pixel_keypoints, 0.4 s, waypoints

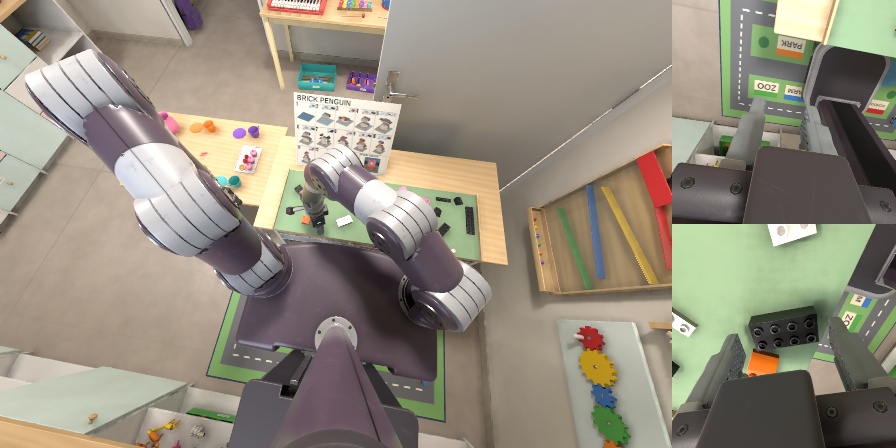R -75 -7 916, 0 37 93, 30 89 -35, 81. L -334 -26 746, 0 36 93, 99 16 -6, 36. Base. Camera 895, 0 -36 -93

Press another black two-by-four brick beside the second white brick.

R478480517478482514484515515 L382462500 B500500500
